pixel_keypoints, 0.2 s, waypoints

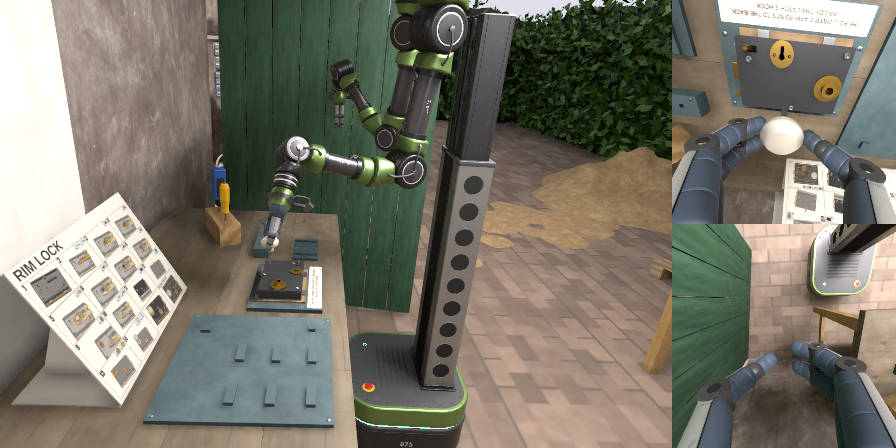R 8 -439 1952, -5 93 37, 7 37 -93, 16, tips 0 -17 146, 12 16 147, -12 16 146. L -172 43 1171, -27 88 38, 3 40 -92, 38, tips 0 27 144, 12 -27 146, -12 -29 146. Base. Camera 616, 6 -93 -37

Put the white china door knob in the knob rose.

R502307500501348497501350503t500500500i500500500m500499500 L447473456436543462437532452t500479492i500519494m500519494 B500500500
